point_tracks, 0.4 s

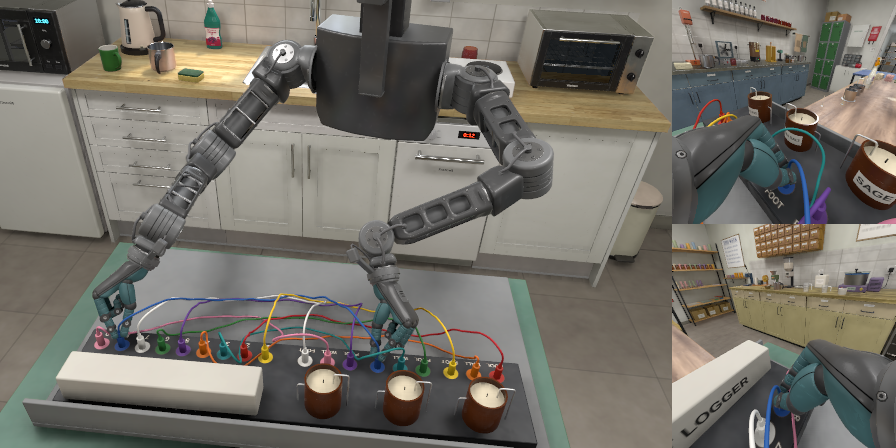R -428 211 1065, 11 99 3, -97 12 -23, 0, tips 15 38 125, 16 54 126, 7 45 63, -10 43 56. L 87 249 1041, -37 93 7, -81 -36 47, 0, tips 17 -36 126, 17 -52 126, 6 -45 63, -10 -42 56. Base. Camera 899, 3 -81 -59
0: (109.9, 269.7, 1.061)
1: (122.8, 329.3, 1.067)
2: (112.1, 330.9, 1.062)
3: (0.015, 0.038, 0.125)
4: (0.016, 0.054, 0.126)
5: (0.007, 0.045, 0.063)
6: (-0.010, 0.043, 0.056)
10: (403.6, 295.4, 1.033)
11: (375.7, 350.1, 1.046)
12: (384.5, 355.0, 1.037)
13: (0.017, -0.036, 0.126)
14: (0.017, -0.052, 0.126)
15: (0.006, -0.045, 0.063)
16: (-0.010, -0.042, 0.056)
base: (0.000, 0.000, 0.000)

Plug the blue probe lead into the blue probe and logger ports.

0: (110.4, 269.0, 1.061)
1: (123.5, 328.6, 1.066)
2: (111.9, 330.4, 1.061)
3: (0.015, 0.031, 0.124)
4: (0.015, 0.062, 0.125)
5: (0.007, 0.042, 0.072)
6: (-0.010, 0.042, 0.063)
10: (403.6, 294.1, 1.030)
11: (375.3, 348.9, 1.043)
12: (385.1, 354.2, 1.033)
13: (0.015, -0.031, 0.125)
14: (0.016, -0.063, 0.126)
15: (0.006, -0.044, 0.073)
16: (-0.010, -0.043, 0.063)
